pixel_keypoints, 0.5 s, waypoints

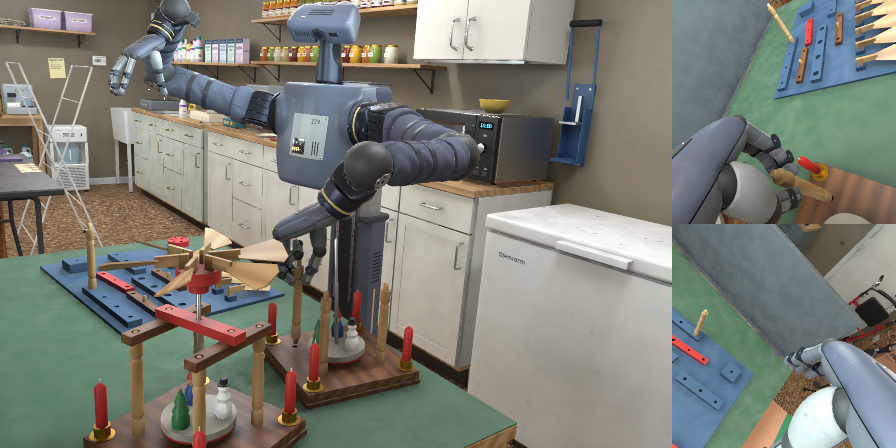R -463 -319 1392, -5 97 24, -66 15 -74, 96, tips 15 -12 123, 21 106 124, 4 106 125, -13 107 122, -28 104 102. L -62 85 949, -6 96 26, 97 12 -22, 7, tips 15 -33 124, 24 -57 125, 6 -55 125, -10 -42 56, -22 -42 51. Base. Camera 466, 5 -97 -24

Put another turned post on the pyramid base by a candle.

R306222500 L465480503466587503455584502t501492498i499506498m500504498r500500500l500500500 B500500500
